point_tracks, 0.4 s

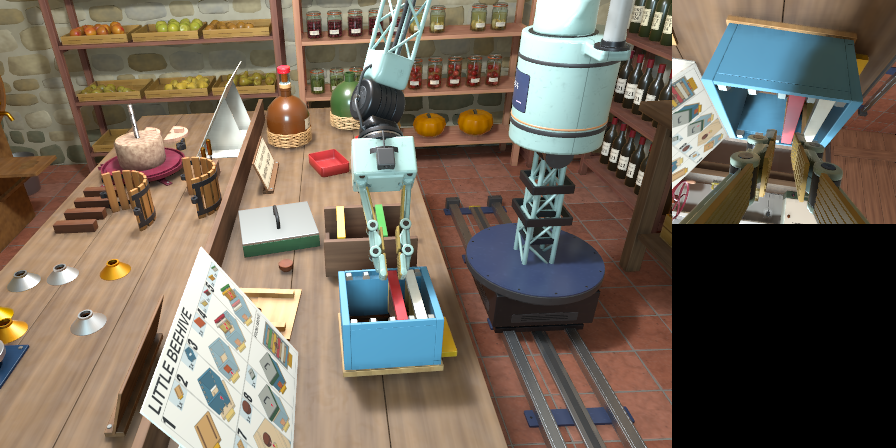R 100 73 948, 5 93 -36, 100 -5 1, 22. Base. Camera 706, -4 -86 -50
0: (385.3, 202.4, 0.991)
1: (379.4, 264.5, 0.947)
2: (402.6, 263.4, 0.948)
base: (0.000, 0.000, 0.000)

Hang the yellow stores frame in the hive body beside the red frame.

0: (366.9, 176.6, 1.064)
1: (357.8, 233.5, 1.021)
2: (386.1, 231.8, 1.022)
